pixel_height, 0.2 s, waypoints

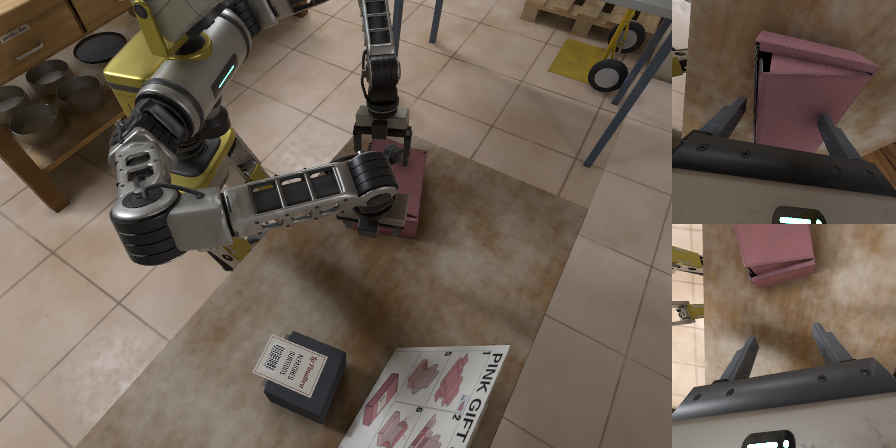R 51 644 437, 7 96 28, 97 0 -22, 76. L 90 743 698, 4 97 -23, 97 -9 -24, 100. Base. Camera 846, -2 82 57, 100 2 0

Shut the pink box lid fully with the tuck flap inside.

R372225202 L378157101501500503499 B500500500
